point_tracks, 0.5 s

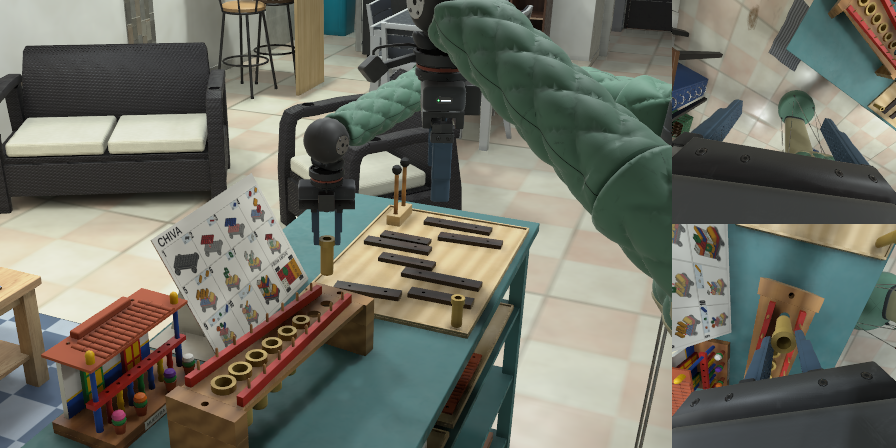R -18 29 1733, 0 91 42, 100 0 -1, 31. L 125 -62 1044, 0 91 41, 7 -40 91, 110. Base. Camera 1003, 0 -91 -41
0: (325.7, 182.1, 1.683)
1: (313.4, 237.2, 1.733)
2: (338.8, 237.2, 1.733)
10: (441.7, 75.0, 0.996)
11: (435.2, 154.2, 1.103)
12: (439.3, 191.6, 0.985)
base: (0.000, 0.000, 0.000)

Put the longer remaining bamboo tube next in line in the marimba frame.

0: (312.2, 215.8, 1.651)
1: (307.9, 270.9, 1.701)
2: (317.9, 271.0, 1.701)
10: (441.4, 74.7, 0.994)
11: (434.8, 153.9, 1.102)
12: (438.9, 191.4, 0.984)
